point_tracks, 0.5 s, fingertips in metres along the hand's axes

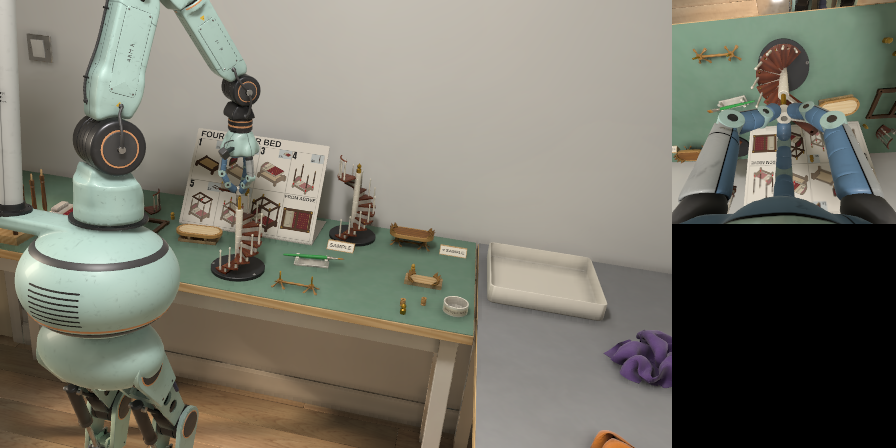R -245 -94 1609, -8 91 41, -68 -35 64, 11, tips 0 -13 146, 11 6 146, -14 8 146. Base. Camera 795, 8 -92 -39
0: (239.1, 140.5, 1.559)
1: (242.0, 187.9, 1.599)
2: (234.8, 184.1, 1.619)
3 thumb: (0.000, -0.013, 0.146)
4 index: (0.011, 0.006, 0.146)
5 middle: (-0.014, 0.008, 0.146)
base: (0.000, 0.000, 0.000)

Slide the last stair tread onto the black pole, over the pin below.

0: (239.0, 148.2, 1.567)
1: (240.6, 194.5, 1.610)
2: (236.0, 192.0, 1.623)
3 thumb: (-0.001, -0.002, 0.140)
4 index: (-0.004, 0.000, 0.138)
5 middle: (0.002, -0.001, 0.137)
